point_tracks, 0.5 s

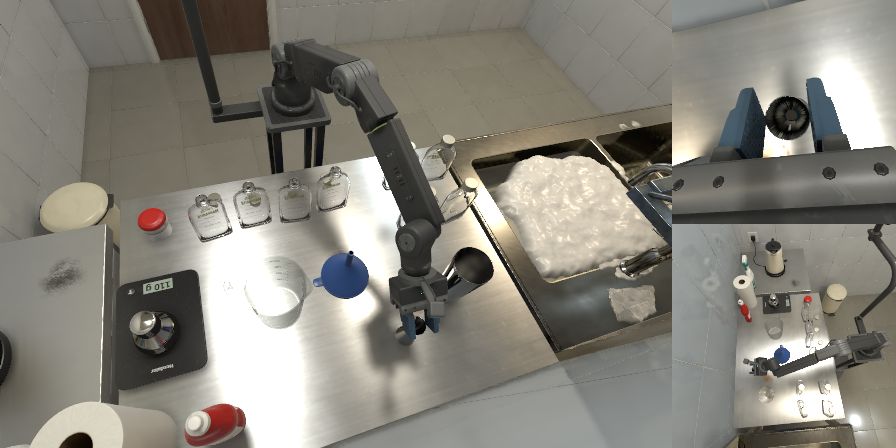R 165 199 675, 12 95 28, -96 19 -21, 37. Camera 770, 9 -51 -86
0: (415.8, 268.7, 0.641)
1: (432.4, 321.2, 0.681)
2: (405.8, 328.4, 0.670)

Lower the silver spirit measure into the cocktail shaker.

0: (420.4, 259.8, 0.617)
1: (435.9, 315.2, 0.657)
2: (411.4, 321.8, 0.646)
